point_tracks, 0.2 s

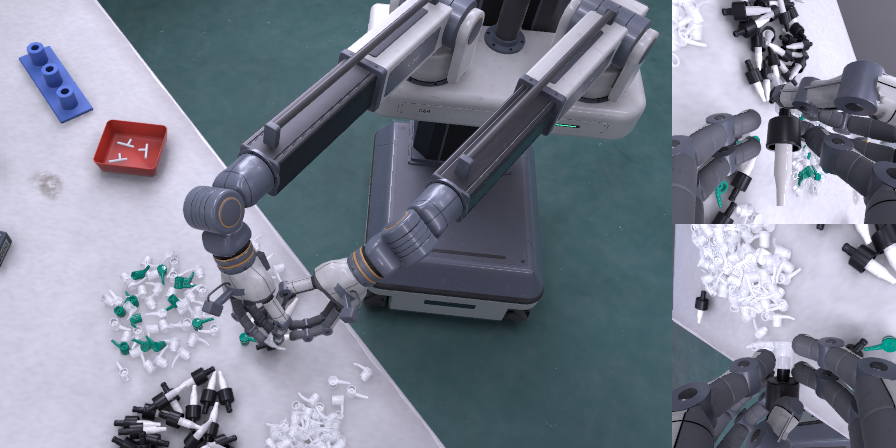R -104 174 1139, 28 79 54, -77 -15 62, 11, tips 0 -15 145, 12 14 146, -12 13 146. L -79 155 1150, -77 55 31, -62 -58 -52, 32, tips 0 24 145, 12 -25 146, -12 -25 146. Camera 1208, 5 -54 -84
0: (243.6, 275.3, 1.075)
1: (276.7, 334.5, 1.130)
2: (262.8, 329.7, 1.149)
3: (0.000, -0.015, 0.145)
4: (0.012, 0.014, 0.146)
5: (-0.012, 0.013, 0.146)
10: (343.7, 280.1, 1.113)
11: (274.9, 311.0, 1.137)
12: (296.3, 327.5, 1.164)
13: (0.000, 0.024, 0.145)
14: (0.012, -0.025, 0.146)
15: (-0.012, -0.025, 0.146)

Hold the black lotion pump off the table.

0: (243.6, 275.3, 1.074)
1: (274.2, 333.7, 1.133)
2: (265.3, 330.6, 1.146)
3: (0.000, -0.010, 0.144)
4: (0.012, 0.009, 0.145)
5: (-0.012, 0.010, 0.145)
10: (342.6, 280.7, 1.114)
11: (274.6, 312.1, 1.138)
12: (294.5, 327.5, 1.164)
13: (0.000, 0.023, 0.145)
14: (0.012, -0.024, 0.146)
15: (-0.012, -0.024, 0.146)
